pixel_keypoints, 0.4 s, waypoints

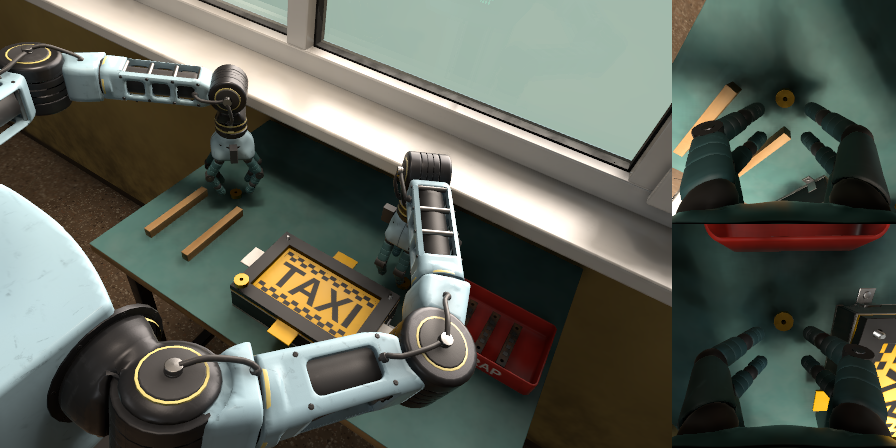R 118 76 892, -10 70 71, -54 56 -62, 40, tips 19 -28 131, 19 28 132, -19 28 131, -19 -28 131. L -213 -86 998, -10 69 71, 97 -8 22, 40, tips 19 29 131, 19 -28 131, -19 -28 131, -19 28 131. Base. Camera 731, 10 -69 -72

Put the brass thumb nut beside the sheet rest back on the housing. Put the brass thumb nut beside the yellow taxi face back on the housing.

R570515532565561531550593528i500501500m500500500r500501500 L397394529415457528384461527t500501500i500499500m500500500r500500500 B500500500
